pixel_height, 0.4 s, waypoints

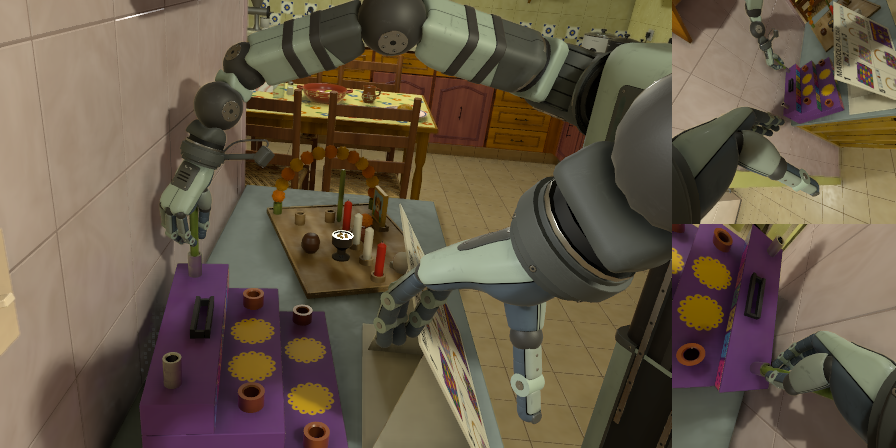R -186 406 810, 5 96 29, -53 27 -80, 6, tips 16 29 104, 17 48 105, 3 48 105, -10 43 103. L 103 236 313, 0 100 0, 65 0 -76, 81, tips 13 10 103, 18 -89 104, 3 -89 105, -11 -90 102. Base. Camera 614, 3 41 91, 100 -8 0

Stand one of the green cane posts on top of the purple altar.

R193233212501500499494t498506498i500496499m501498499r500500500 L461362377500500500500 B500500500
